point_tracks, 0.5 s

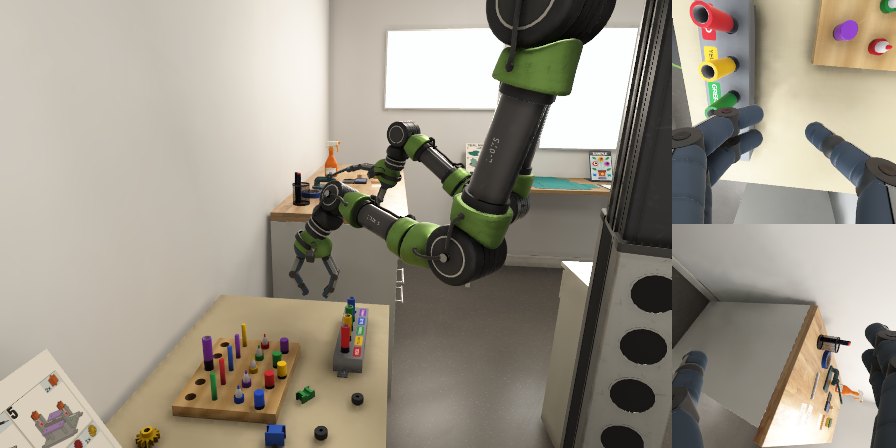R 82 -111 1377, -62 37 69, -40 -91 12, 126, tips 0 -75 146, 12 74 147, -12 74 147. L -49 159 1053, 4 96 28, -99 1 14, 35, tips 0 27 145, 12 -25 147, -12 -25 147. Base. Camera 594, 0 -96 -28
0: (387.3, 171.4, 1.294)
1: (370.1, 209.0, 1.368)
2: (351.5, 167.8, 1.386)
3: (0.000, -0.075, 0.146)
4: (0.012, 0.074, 0.147)
5: (-0.012, 0.074, 0.147)
10: (312.0, 241.8, 1.019)
11: (303.9, 288.2, 1.057)
12: (326.0, 288.5, 1.049)
13: (0.000, 0.027, 0.145)
14: (0.012, -0.025, 0.147)
15: (-0.012, -0.025, 0.147)
base: (0.000, 0.000, 0.000)

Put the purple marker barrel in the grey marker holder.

0: (387.4, 171.4, 1.294)
1: (370.1, 208.9, 1.368)
2: (351.6, 167.7, 1.386)
10: (252.4, 252.7, 0.947)
11: (246.2, 302.3, 0.984)
12: (269.5, 302.6, 0.976)
14: (0.012, -0.025, 0.146)
